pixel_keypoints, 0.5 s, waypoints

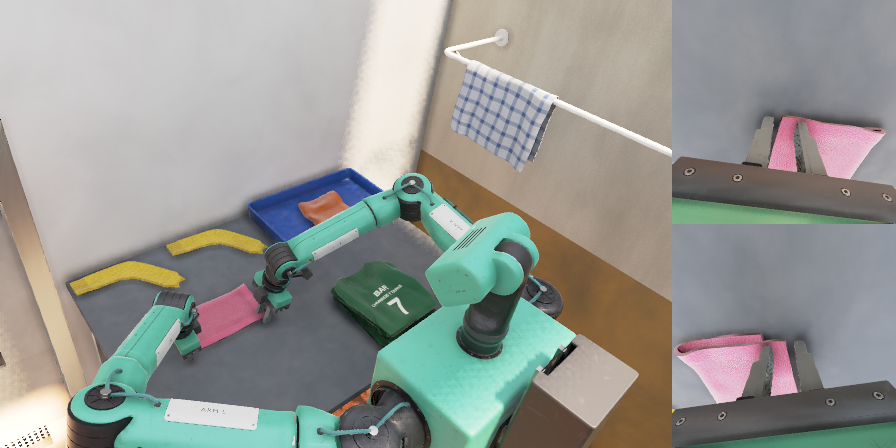R -195 242 1435, -30 72 62, 60 65 -47, 24. L -371 314 1316, -9 63 77, -60 -65 47, 24. Base. Camera 1100, 9 -79 -61

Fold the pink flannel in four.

R437590502425629498430637505 L344653501348684497352693505 B500500500
